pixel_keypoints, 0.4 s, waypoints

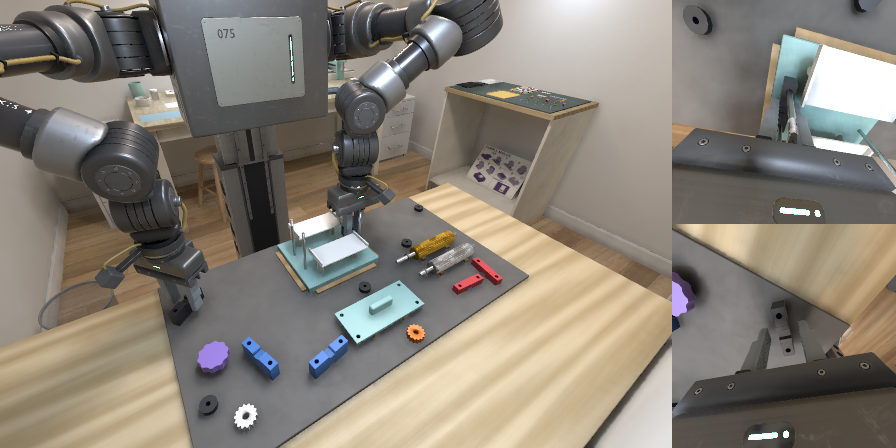R -282 141 573, -2 81 59, -95 -19 23, 40. L 39 16 725, -1 80 60, -85 31 -43, 15. Base. Camera 497, 1 -80 -59

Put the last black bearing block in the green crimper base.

R330540502354613510345609494 L517444501507515498523505505 B500500500
